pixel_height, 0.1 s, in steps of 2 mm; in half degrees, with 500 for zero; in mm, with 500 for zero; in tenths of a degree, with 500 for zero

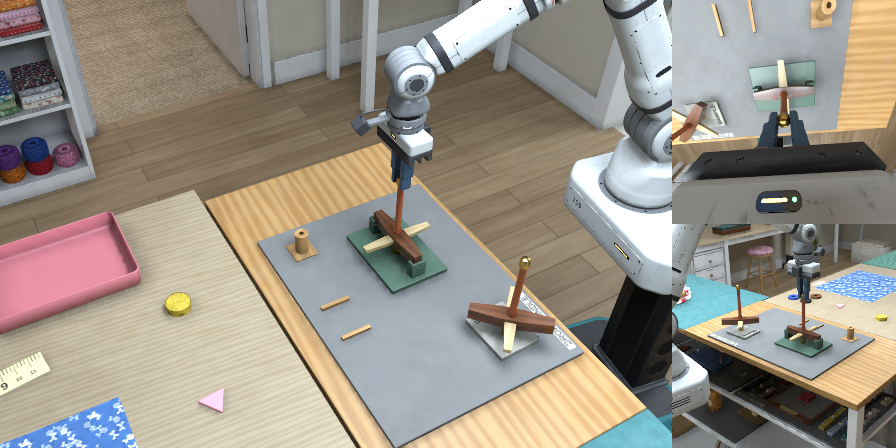R 123 843 1041, 0 100 0, -47 0 88, 16. Base. Camera 1953, 0 68 74, 100 0 0

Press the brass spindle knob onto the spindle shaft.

R400180553500500500514 B500500500
